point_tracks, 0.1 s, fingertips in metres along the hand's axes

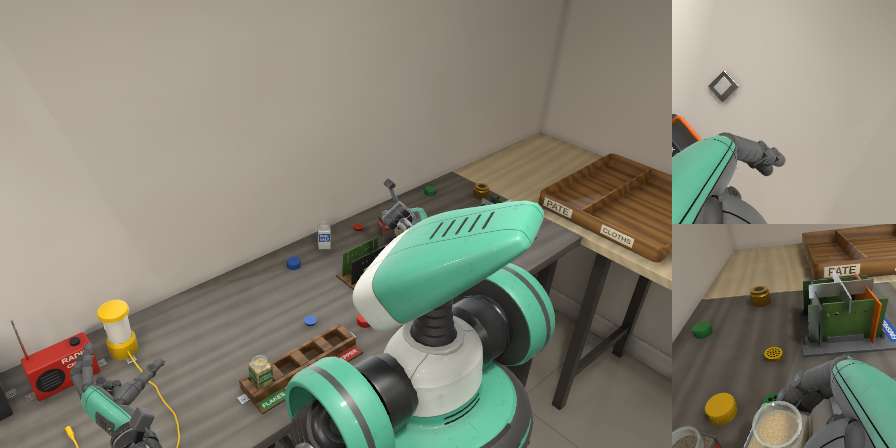R 217 -3 1845, -23 28 93, 94 -20 29, 38, tips 14 18 124, 24 71 125, 6 71 125, -10 40 61, -21 40 55. L -358 226 992, 5 -57 82, 98 17 6, 96, tips 15 12 123, 23 -106 124, 6 -106 125, -10 -40 66, -21 -39 60. Base. Camera 1130, 0 -83 -56
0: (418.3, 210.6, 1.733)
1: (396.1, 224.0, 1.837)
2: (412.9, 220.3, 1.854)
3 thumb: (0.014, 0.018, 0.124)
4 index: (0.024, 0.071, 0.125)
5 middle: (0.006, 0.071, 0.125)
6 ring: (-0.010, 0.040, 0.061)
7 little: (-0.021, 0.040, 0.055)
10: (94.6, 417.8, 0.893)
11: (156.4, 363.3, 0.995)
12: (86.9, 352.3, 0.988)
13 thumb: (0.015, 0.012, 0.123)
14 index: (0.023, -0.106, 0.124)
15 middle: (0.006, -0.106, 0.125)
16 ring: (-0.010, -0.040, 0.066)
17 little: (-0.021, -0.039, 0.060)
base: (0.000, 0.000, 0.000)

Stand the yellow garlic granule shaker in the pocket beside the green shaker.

0: (417.6, 202.1, 1.687)
1: (393.7, 217.8, 1.785)
2: (405.4, 213.7, 1.803)
3 thumb: (0.018, 0.047, 0.117)
4 index: (0.023, 0.056, 0.121)
5 middle: (0.005, 0.057, 0.120)
6 ring: (-0.010, 0.040, 0.059)
7 little: (-0.021, 0.040, 0.054)
10: (94.6, 418.0, 0.893)
11: (156.4, 363.4, 0.995)
12: (86.9, 352.5, 0.988)
15 middle: (0.005, -0.106, 0.125)
